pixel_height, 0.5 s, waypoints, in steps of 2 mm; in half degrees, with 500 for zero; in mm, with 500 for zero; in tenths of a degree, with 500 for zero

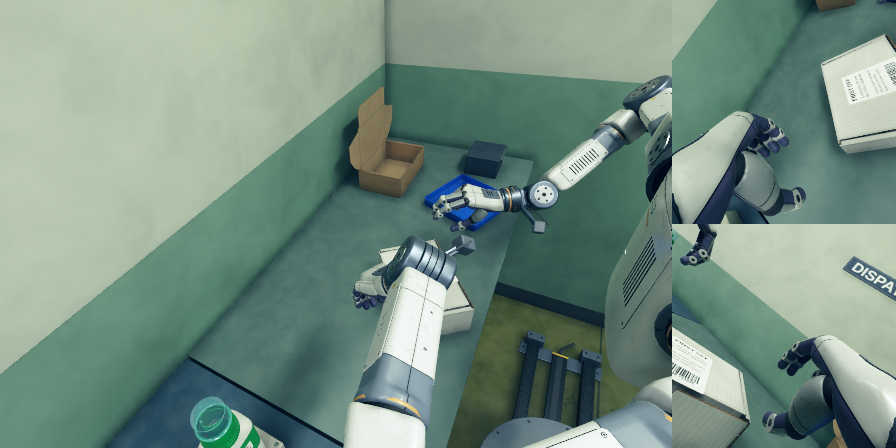R 222 634 738, -74 67 8, -67 -74 -5, 56, tips 15 11 124, 24 83 126, 6 82 125, -10 40 66, -21 39 60. L 46 585 437, 4 100 -6, 52 -7 -85, 56, tips 15 -11 124, 21 -82 125, 4 -82 125, -13 -83 122, -28 -85 110. Base. Camera 1564, -6 64 76, 100 9 0

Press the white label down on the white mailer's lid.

R453261439491480496501t500501500i500500500m500500500r500500500l501500499 L389309489500500500501t500500500i500500500m500500500r500500500 B500499500
